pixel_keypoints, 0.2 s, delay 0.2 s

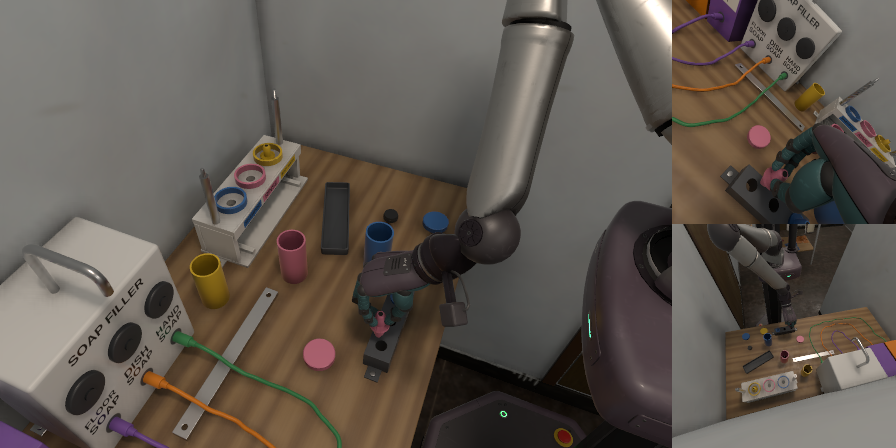R 69 144 726, -1 68 73, -98 -17 14, 8, tips 16 33 124, 24 56 126, 6 57 126, -10 40 58, -21 40 53. Base. Camera 735, 0 -68 -73

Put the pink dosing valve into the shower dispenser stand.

R515465571519544563507540562t500507498i499497499m500496498r499501499l500501499 B500500500
